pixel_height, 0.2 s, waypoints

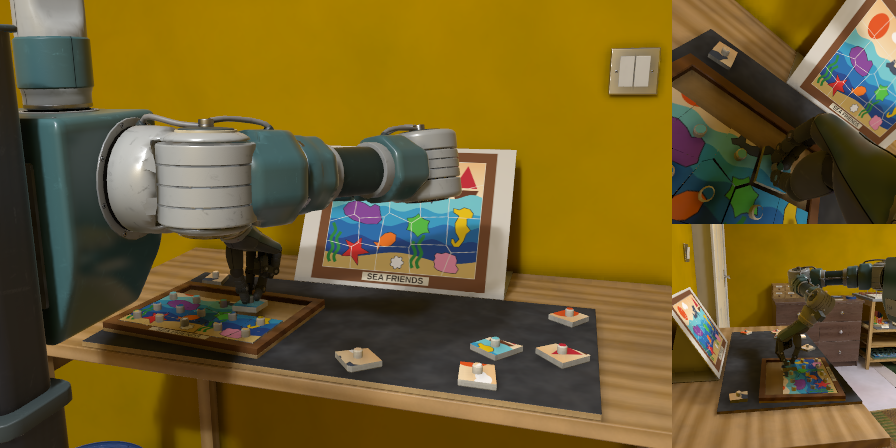R -155 378 1108, 0 100 0, 43 0 90, 6, tips 15 36 125, 24 57 126, 6 56 126, -10 42 57, -22 42 52. Base. Camera 432, 0 23 97, 100 2 0

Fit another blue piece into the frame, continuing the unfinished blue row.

R248297047500502500494t500508498i499495498m500496498r500500500l501499501 B500500500
